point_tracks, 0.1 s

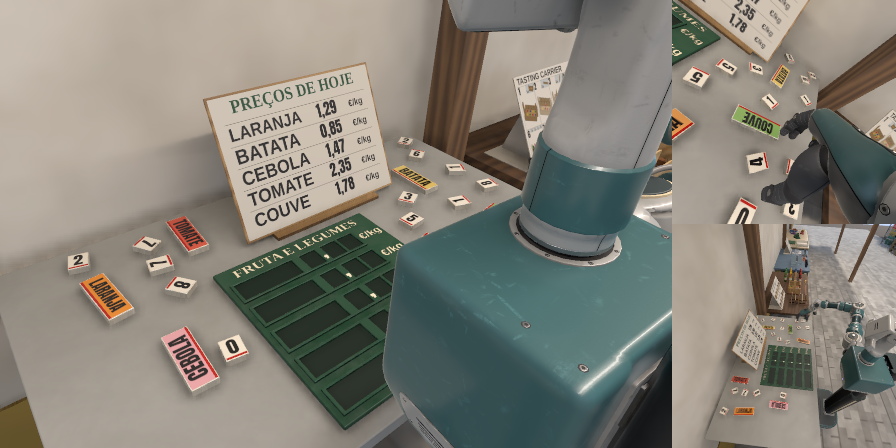R 451 -75 1032, -4 81 58, -59 -49 65, 77, tips 15 0 124, 24 90 126, 6 94 125, -10 40 67, -22 39 60. Base. Camera 1536, 3 -82 -58
0: (567.6, 135.0, 0.962)
1: (570.6, 197.9, 1.000)
2: (530.3, 177.5, 1.063)
3: (0.015, 0.000, 0.124)
4: (0.024, 0.090, 0.126)
5: (0.006, 0.094, 0.125)
6: (-0.010, 0.040, 0.067)
7: (-0.022, 0.039, 0.060)
base: (0.000, 0.000, 0.000)

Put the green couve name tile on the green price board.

0: (551.8, 141.1, 0.986)
1: (551.8, 200.1, 1.031)
2: (519.8, 184.2, 1.080)
3: (0.015, 0.012, 0.124)
4: (0.024, 0.086, 0.126)
5: (0.006, 0.082, 0.125)
7: (-0.021, 0.039, 0.060)
